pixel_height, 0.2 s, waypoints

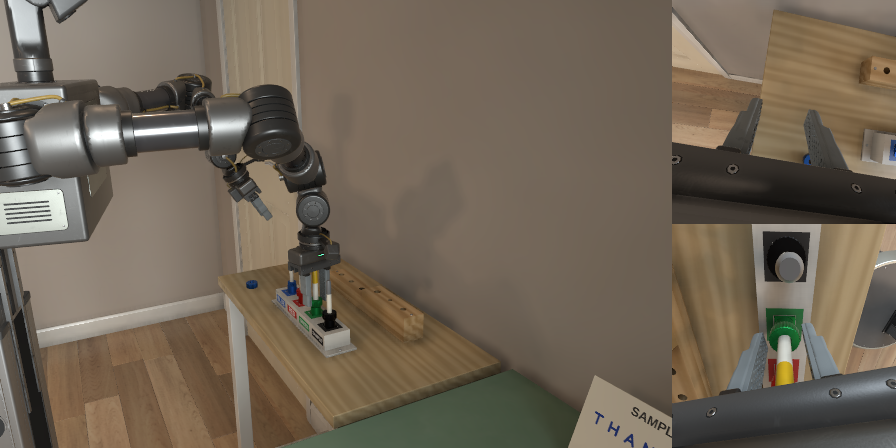R -57 503 1139, 0 100 0, -76 0 -65, 37. L -210 406 1508, 48 85 21, 40 0 -92, 45. Base. Camera 582, -1 28 96, 100 2 0

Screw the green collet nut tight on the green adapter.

R315296078500442500500 L264212176 B500500500
